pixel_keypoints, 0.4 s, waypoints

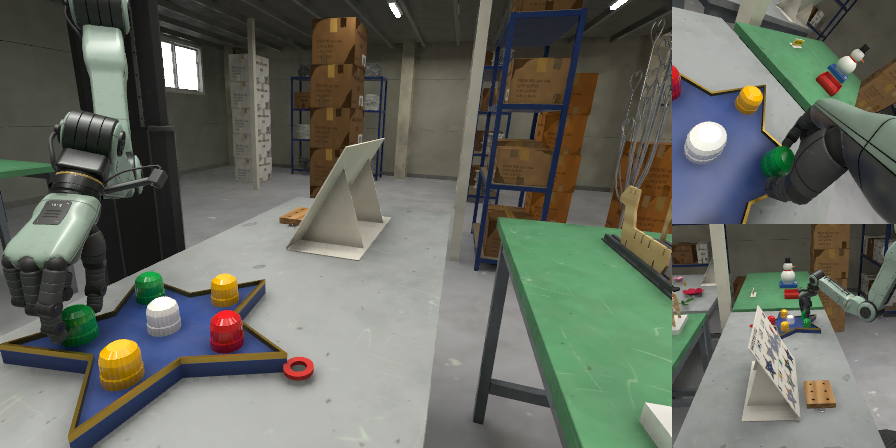R -355 125 503, -4 96 29, 0 29 -96, 33, tips 20 21 149, 20 92 150, 8 53 88, -13 49 79. Base. Camera 330, 3 -96 -28

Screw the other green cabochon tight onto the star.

R225510499242623488240647510t500500500i500501500m500500500r500500500 B500500500
